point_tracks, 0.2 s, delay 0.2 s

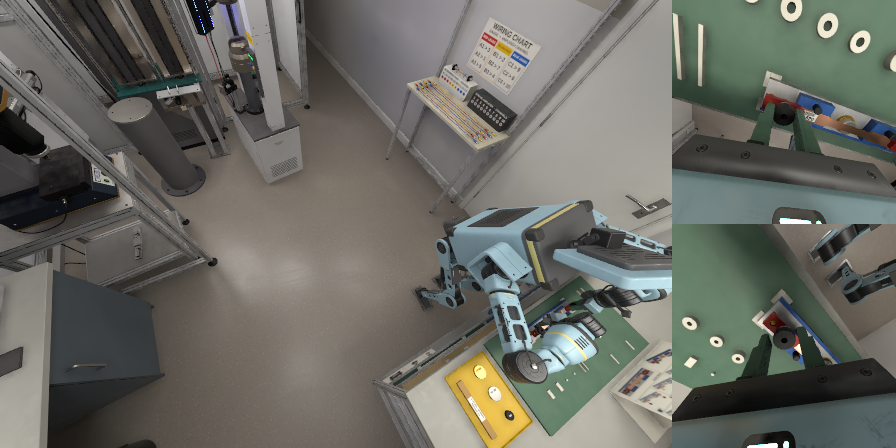R 903 467 1054, -4 48 87, 4 -87 49, 37. L 1109 379 1116, -4 49 87, -82 48 -31, 27. Base. Camera 1997, 5 -49 -87
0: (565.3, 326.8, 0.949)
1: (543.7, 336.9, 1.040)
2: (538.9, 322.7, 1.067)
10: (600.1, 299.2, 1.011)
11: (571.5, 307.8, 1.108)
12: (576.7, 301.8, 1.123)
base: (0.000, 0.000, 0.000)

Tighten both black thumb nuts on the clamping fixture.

0: (565.2, 326.8, 0.949)
1: (545.4, 336.6, 1.041)
2: (537.0, 322.9, 1.067)
10: (599.7, 299.2, 1.012)
11: (572.7, 306.0, 1.114)
12: (575.0, 303.5, 1.120)
